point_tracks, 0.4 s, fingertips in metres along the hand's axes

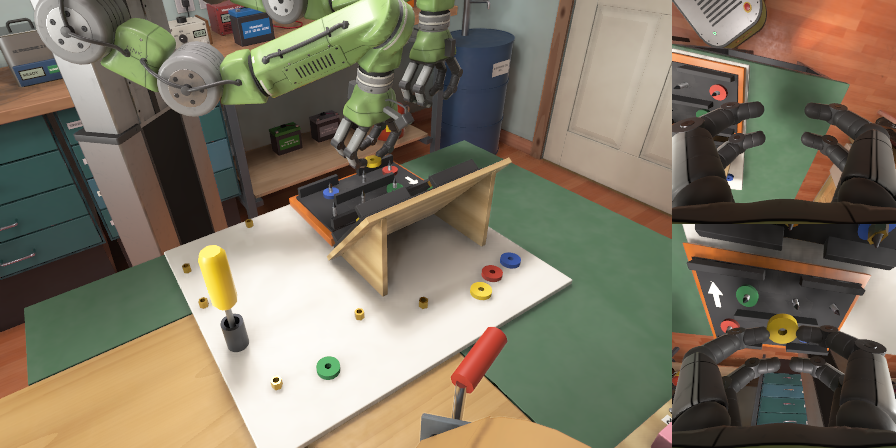R 52 -123 865, -7 71 70, -76 42 -50, 25, tips 18 -21 130, 18 20 131, -18 13 128, -18 -12 128. L 201 -260 985, 7 81 58, 75 -43 50, 39, tips 18 28 131, 18 -28 131, -18 -28 131, -18 28 131. Base. Camera 529, -7 -81 -59
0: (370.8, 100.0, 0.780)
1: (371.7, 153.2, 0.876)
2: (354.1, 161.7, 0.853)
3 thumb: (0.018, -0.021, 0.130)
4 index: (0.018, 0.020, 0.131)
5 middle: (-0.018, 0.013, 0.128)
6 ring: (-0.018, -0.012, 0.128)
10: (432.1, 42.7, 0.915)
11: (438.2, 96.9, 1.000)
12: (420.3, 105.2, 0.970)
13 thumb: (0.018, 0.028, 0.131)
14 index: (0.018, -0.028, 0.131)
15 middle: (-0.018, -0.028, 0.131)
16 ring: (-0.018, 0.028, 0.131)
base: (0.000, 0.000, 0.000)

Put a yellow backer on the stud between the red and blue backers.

0: (362.0, 106.1, 0.854)
1: (361.2, 155.5, 0.946)
2: (350.2, 161.0, 0.931)
3 thumb: (0.018, -0.017, 0.129)
4 index: (0.018, 0.013, 0.128)
10: (432.2, 42.7, 0.915)
11: (438.2, 96.9, 1.000)
12: (420.3, 105.1, 0.970)
15 middle: (-0.018, -0.029, 0.131)
16 ring: (-0.018, 0.029, 0.131)
